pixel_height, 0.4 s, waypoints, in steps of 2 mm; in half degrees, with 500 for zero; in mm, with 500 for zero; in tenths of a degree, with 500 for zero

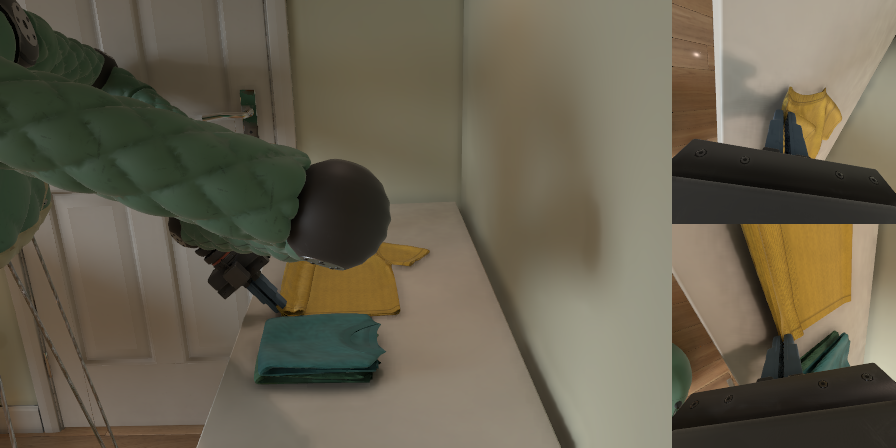R -134 526 1052, 64 77 -3, 77 -64 -3, 3. L -120 525 1399, 63 77 -2, 77 -64 -3, 4. Base. Camera 1314, -2 34 94, 100 5 0

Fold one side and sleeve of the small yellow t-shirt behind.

R274304393500500499497 L293234394501500499502 B500500500
